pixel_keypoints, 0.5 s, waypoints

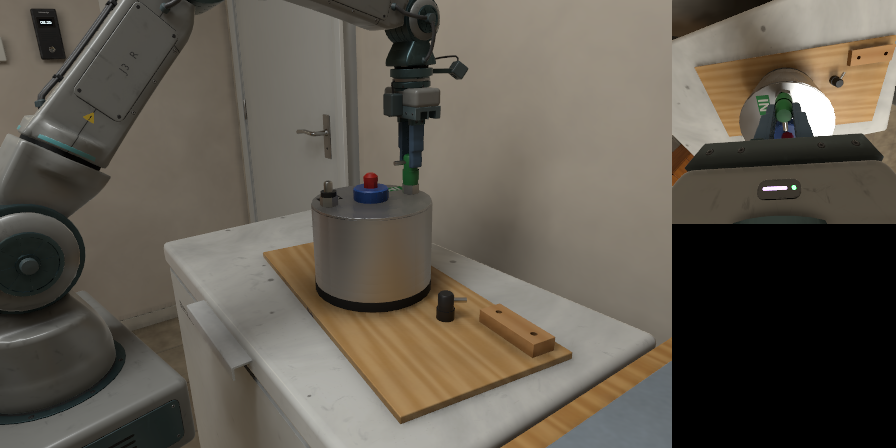R 130 -114 844, 4 94 33, 36 29 -88, 23. Camera 416, -4 -94 -33

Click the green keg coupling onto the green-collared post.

R574294499565395506581404492
